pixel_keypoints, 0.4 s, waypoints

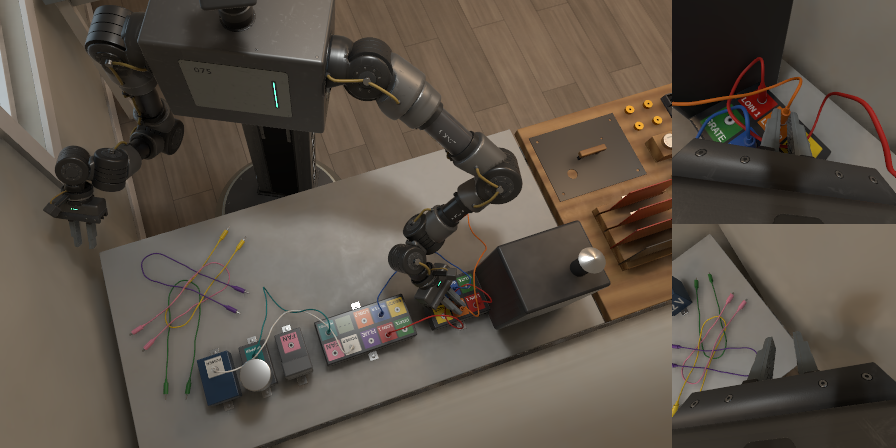R -620 45 1376, -10 86 50, -99 -13 3, 26. L 317 215 1440, 69 62 38, -55 79 -29, 11. Base. Camera 1489, 2 -33 -94

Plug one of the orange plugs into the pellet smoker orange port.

R245463499260528499242525499 L592582497619626500622617498 B500500500
